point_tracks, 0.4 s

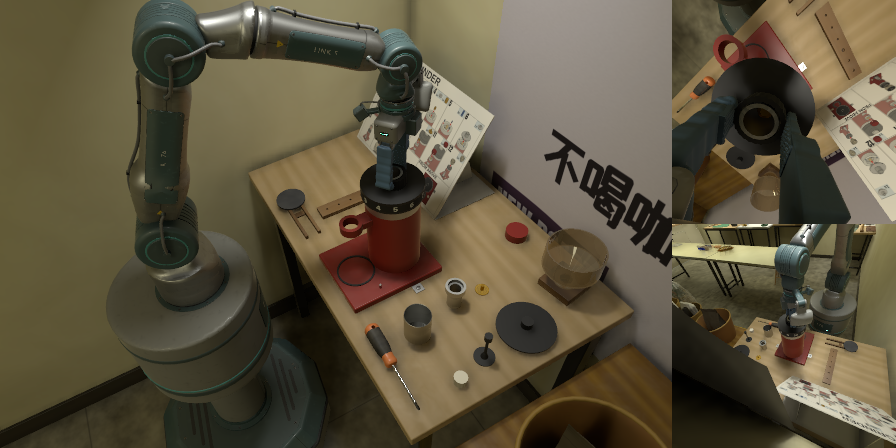R 129 -121 1071, 9 69 72, 47 -67 58, 57. Base. Camera 980, -10 -68 -73
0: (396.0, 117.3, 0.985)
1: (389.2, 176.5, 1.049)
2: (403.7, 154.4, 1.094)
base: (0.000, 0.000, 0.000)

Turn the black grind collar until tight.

0: (404.8, 124.5, 0.969)
1: (388.2, 174.7, 1.055)
2: (420.4, 170.1, 1.056)
